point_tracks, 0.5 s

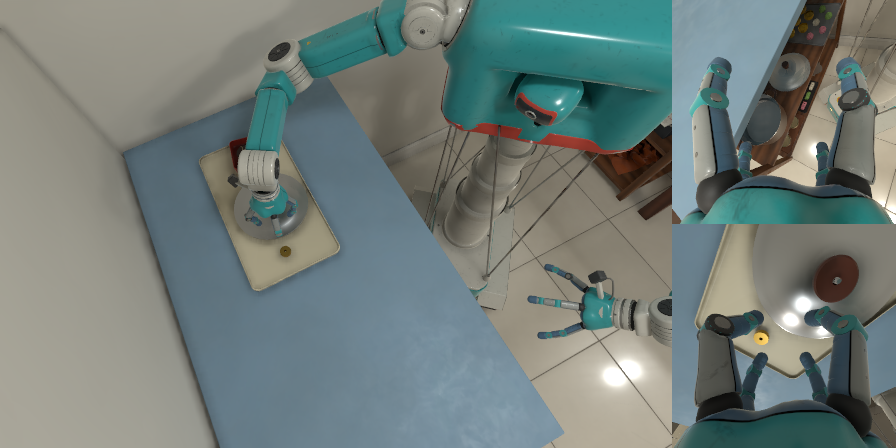R -149 -15 984, 0 44 90, 95 -29 14, 61, tips 0 -37 123, 37 0 123, 0 37 123, -38 0 123. L 455 167 883, -68 -3 73, 15 -98 10, 126, tips 0 73 123, 73 0 123, 0 -73 123, -73 0 123. Base. Camera 965, -6 -42 -91
0: (265.5, 191.4, 0.876)
1: (256.8, 221.5, 0.978)
2: (289.4, 211.9, 0.989)
3: (0.000, -0.037, 0.123)
4: (0.037, 0.000, 0.123)
5: (0.000, 0.037, 0.123)
6: (-0.038, 0.000, 0.123)
10: (610.7, 310.9, 0.796)
11: (548.9, 266.8, 0.890)
12: (542.1, 334.5, 0.876)
13: (0.000, 0.073, 0.123)
14: (0.073, 0.000, 0.123)
15: (0.000, -0.073, 0.123)
16: (-0.073, 0.000, 0.123)
base: (0.000, 0.000, 0.000)

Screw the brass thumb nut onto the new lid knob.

0: (270.0, 218.5, 0.865)
1: (265.9, 250.5, 0.964)
2: (293.1, 229.7, 0.984)
3: (0.000, -0.038, 0.123)
4: (0.038, 0.000, 0.123)
10: (610.8, 310.9, 0.796)
11: (548.9, 266.8, 0.890)
12: (542.1, 334.5, 0.876)
